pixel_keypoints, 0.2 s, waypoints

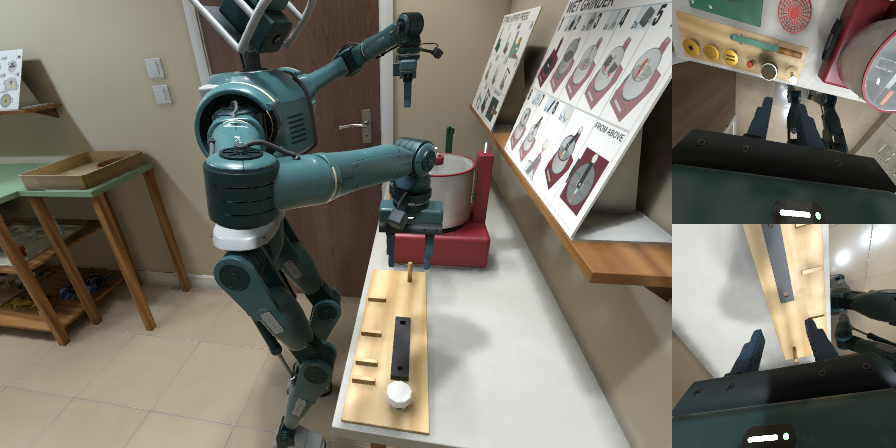R 143 72 686, 7 89 46, -98 -4 22, 56. L 221 -377 1085, 6 88 46, -20 46 -86, 32. Base. Camera 551, -7 -89 -45

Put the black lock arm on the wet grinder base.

R569517474588601476548597476 L571254500 B500500500
